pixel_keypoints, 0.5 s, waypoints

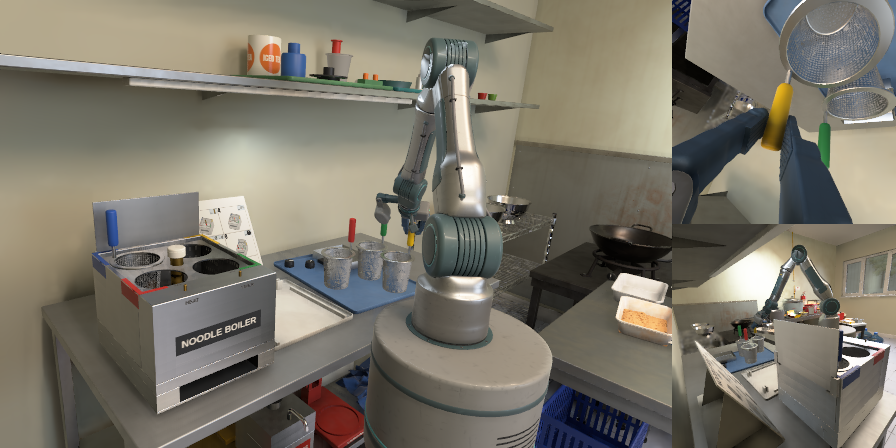R 240 16 1477, 12 49 86, -97 -12 21, 21. Base. Camera 602, 6 -96 -27

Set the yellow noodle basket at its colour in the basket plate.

R570446468572478471566477468 B501501500
